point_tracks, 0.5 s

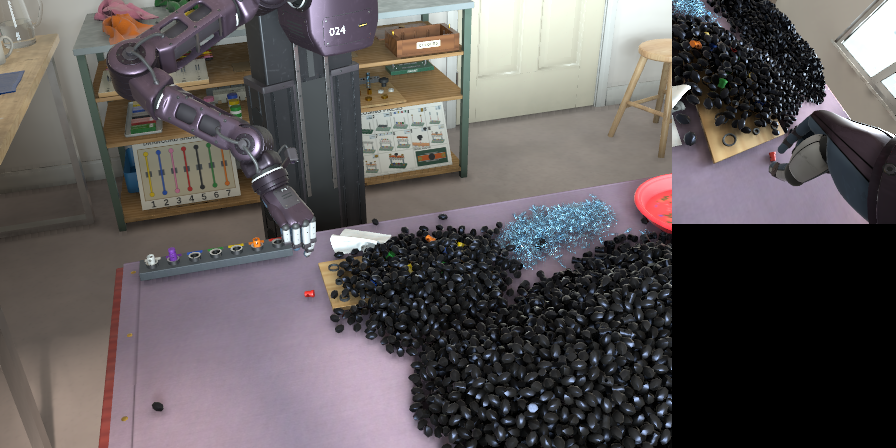R -61 42 1268, 6 87 50, 67 34 -67, 7, tips 13 25 104, 13 53 105, 5 37 63, -8 34 56, -18 33 50. Base. Camera 733, -7 -87 -49
0: (294.6, 186.3, 1.209)
1: (295.7, 244.3, 1.277)
2: (305.5, 249.8, 1.259)
3: (0.013, 0.025, 0.104)
4: (0.013, 0.053, 0.105)
5: (0.005, 0.037, 0.063)
6: (-0.008, 0.034, 0.056)
7: (-0.018, 0.033, 0.050)
base: (0.000, 0.000, 0.000)

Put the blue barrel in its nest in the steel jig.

0: (345.0, 198.9, 1.190)
1: (342.9, 257.7, 1.257)
2: (355.0, 262.5, 1.241)
4: (0.013, 0.054, 0.105)
7: (-0.018, 0.033, 0.049)
